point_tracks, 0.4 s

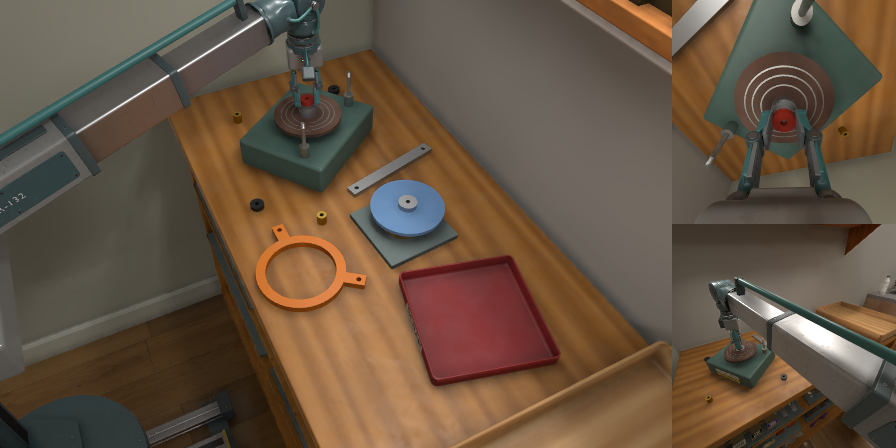R -64 -277 1279, 1 67 74, -99 14 -11, 29. Base. Camera 916, -1 -66 -75
0: (302.9, 47.5, 1.190)
1: (316.8, 95.1, 1.282)
2: (294.6, 97.6, 1.276)
base: (0.000, 0.000, 0.000)

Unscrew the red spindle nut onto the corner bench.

0: (303.3, 47.5, 1.189)
1: (307.3, 93.8, 1.285)
2: (304.2, 99.0, 1.273)
